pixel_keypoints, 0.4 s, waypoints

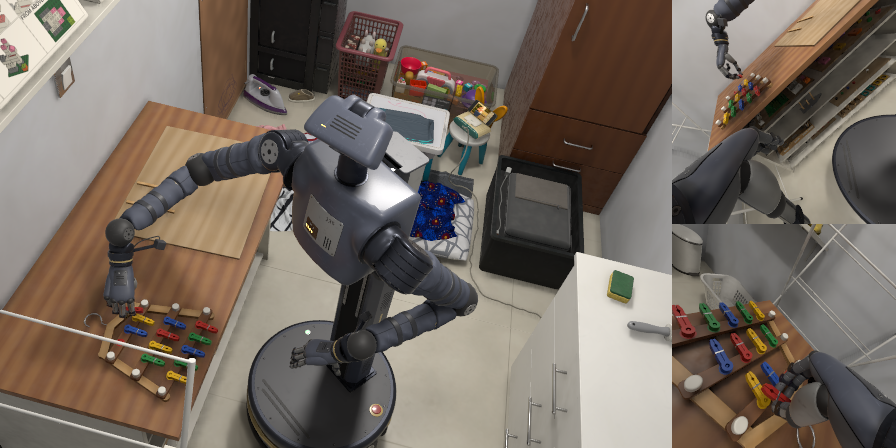R -558 229 1791, -10 66 74, 9 75 -66, 10, tips 15 34 125, 22 59 125, 3 58 125, -11 48 116, -21 39 60. L -51 380 1787, -11 66 75, 93 33 -15, 96, tips 15 12 123, 21 -106 124, 4 -106 125, -13 -107 122, -28 -104 102. Base. Camera 1622, 11 -66 -74

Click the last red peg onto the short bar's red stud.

R286627473293660473290669476t500509498i500497499m500497499r500500501l500500500 L485672500 B500500500
